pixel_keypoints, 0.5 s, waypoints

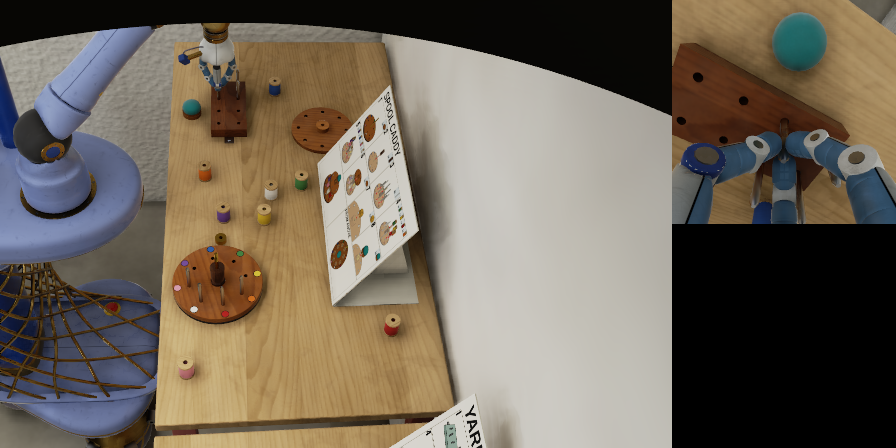R -301 -359 2095, -8 62 78, -9 -78 61, 6, tips 0 -11 146, 9 5 147, -10 6 147. Base. Camera 1512, 7 -62 -78

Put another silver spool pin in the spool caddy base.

R380222488382283490382276488t500508496i488493493m512494493 B500500500
